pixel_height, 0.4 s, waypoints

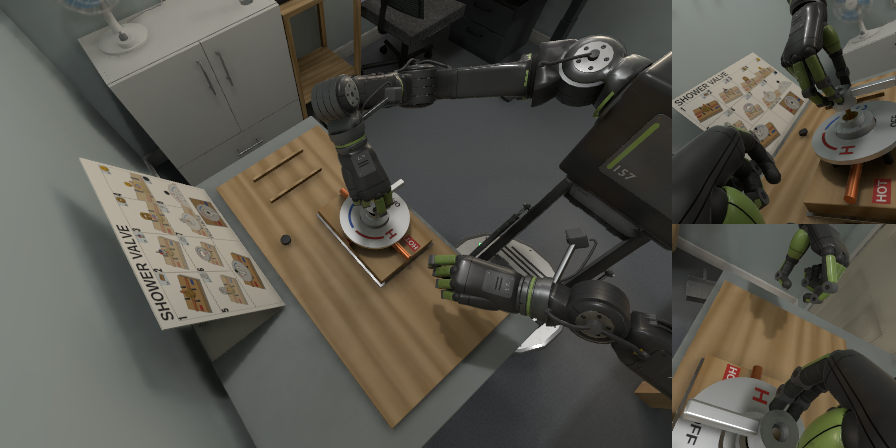R 46 563 349, 7 100 5, 41 1 -91, 29, tips 15 23 124, 24 66 126, 6 67 125, -10 43 56, -22 42 51. L 166 572 189, -32 90 31, 88 40 -25, 21, tips 17 -21 106, 17 -72 107, 6 -43 74, -10 -40 66, -22 -39 59. Camera 720, -6 88 46, 100 7 0

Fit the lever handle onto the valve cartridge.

R374200151500500500485t503529491i498485495m500488496r500500500l500500500 L444272148500500500501t500499500i500500500m500500500r500500500l500500500
